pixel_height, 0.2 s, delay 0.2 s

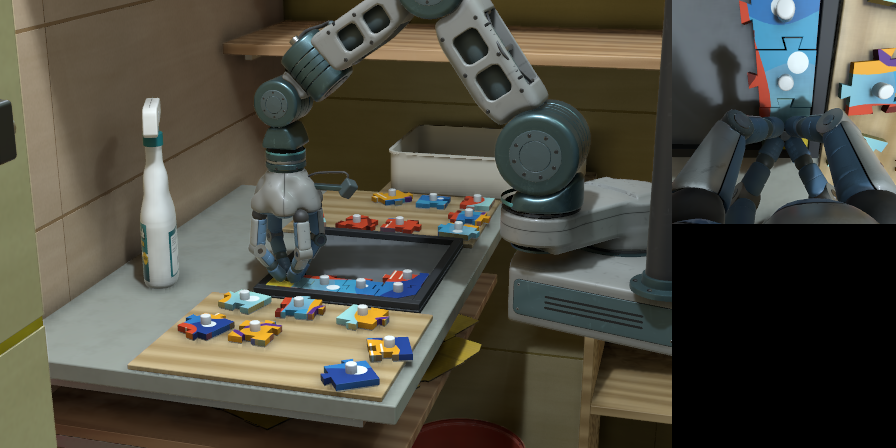R -80 577 1605, 0 100 0, -89 0 -46, 9, tips 0 -13 157, 15 0 157, 0 15 157, -13 0 157. Base. Camera 614, 0 30 95, 100 2 0

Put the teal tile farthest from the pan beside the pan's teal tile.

R288269036500500500519t500490500i508500500m500510500r490500500
